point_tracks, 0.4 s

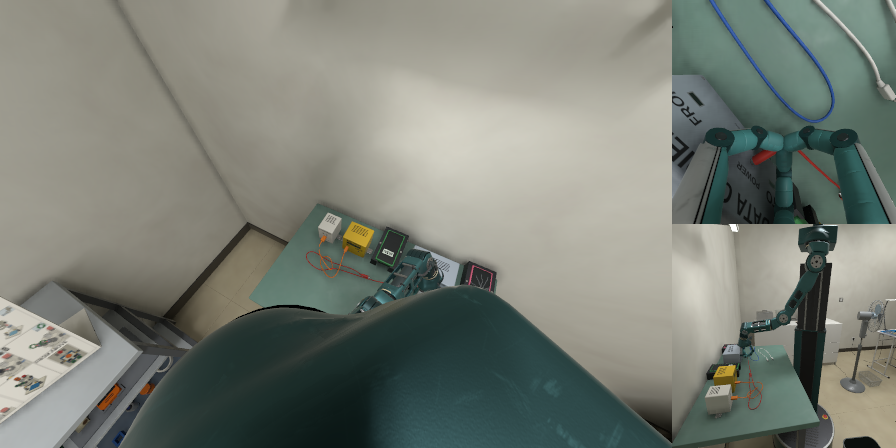R 308 256 863, -6 63 78, -100 1 -8, 0, tips 0 -9 136, 6 4 137, -8 5 137. Base. Head -38 57. Camera 896, 0 -55 -84
0: (426.6, 275.4, 0.770)
1: (417.6, 289.3, 0.864)
2: (412.5, 289.4, 0.862)
3: (0.000, -0.009, 0.136)
4: (0.006, 0.004, 0.137)
5: (-0.008, 0.005, 0.137)
base: (0.000, 0.000, 0.000)
head: (-0.662, 0.995)

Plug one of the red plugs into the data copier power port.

0: (427.6, 272.9, 0.772)
1: (418.7, 286.7, 0.866)
2: (413.6, 286.8, 0.865)
3: (0.000, -0.005, 0.134)
4: (0.002, 0.001, 0.133)
5: (-0.003, 0.002, 0.133)
base: (0.000, 0.000, 0.001)
